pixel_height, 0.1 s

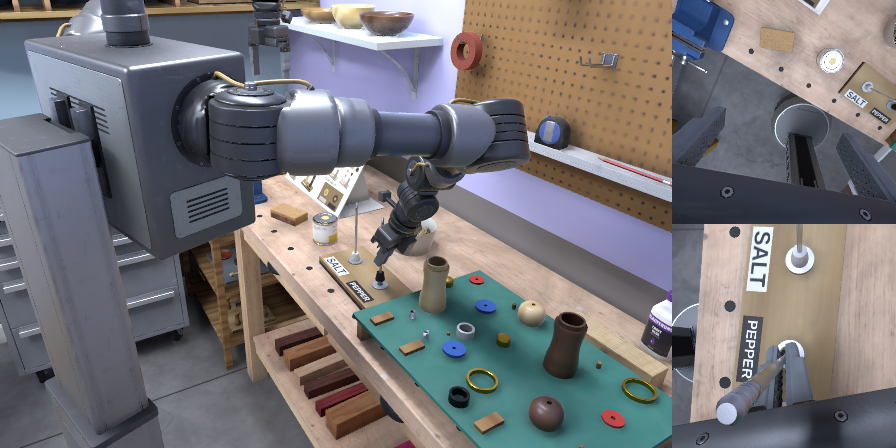R 112 627 1047, -30 90 31, 72 0 70, 6. L -171 257 1372, 0 100 0, 72 0 -69, 110. Base. Camera 725, 0 45 89, 100 -1 0

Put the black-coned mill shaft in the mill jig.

R380260094500479499495 L269073468500500500500 B500500500
